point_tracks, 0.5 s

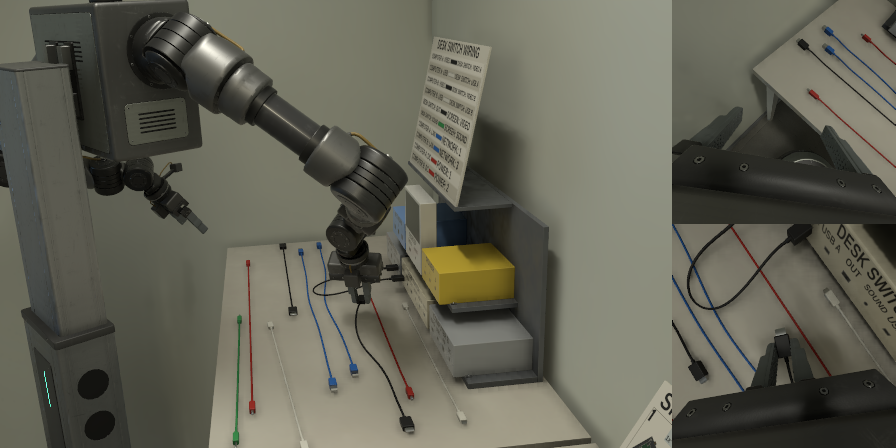R 56 162 1635, 15 74 66, 96 3 -26, 19. L -386 -1 1960, 52 62 59, 62 20 -76, 110. Base. Camera 1486, -5 -95 -29
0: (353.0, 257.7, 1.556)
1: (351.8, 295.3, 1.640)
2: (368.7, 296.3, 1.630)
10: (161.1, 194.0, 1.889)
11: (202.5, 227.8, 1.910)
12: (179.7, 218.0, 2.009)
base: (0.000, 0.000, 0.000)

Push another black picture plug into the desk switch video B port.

0: (348.8, 253.3, 1.542)
1: (360.9, 292.3, 1.618)
2: (368.3, 294.1, 1.606)
10: (161.2, 194.0, 1.889)
11: (202.5, 227.8, 1.910)
12: (179.7, 218.0, 2.009)
